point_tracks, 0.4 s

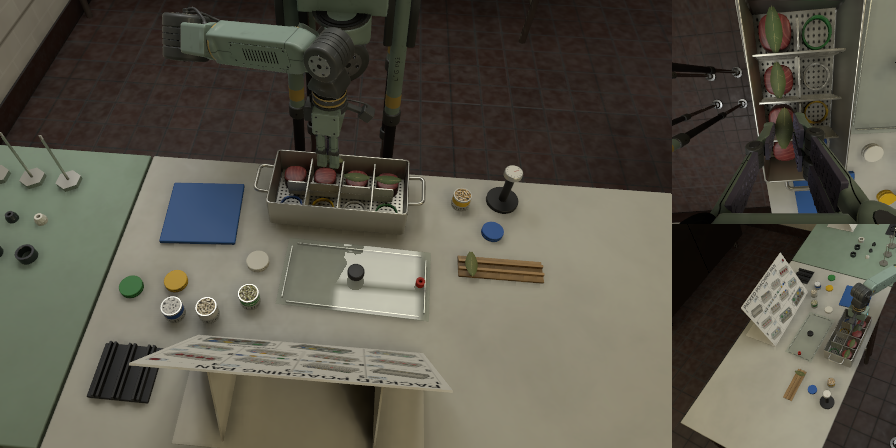R -13 -145 1092, 0 58 82, -18 80 -57, 23. Base. Camera 933, 0 -57 -82
0: (328.5, 109.6, 0.993)
1: (330.8, 145.7, 1.104)
2: (326.9, 160.6, 1.080)
base: (0.000, 0.000, 0.000)

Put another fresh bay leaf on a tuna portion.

0: (323.0, 111.8, 1.007)
1: (325.0, 147.4, 1.117)
2: (322.6, 161.7, 1.093)
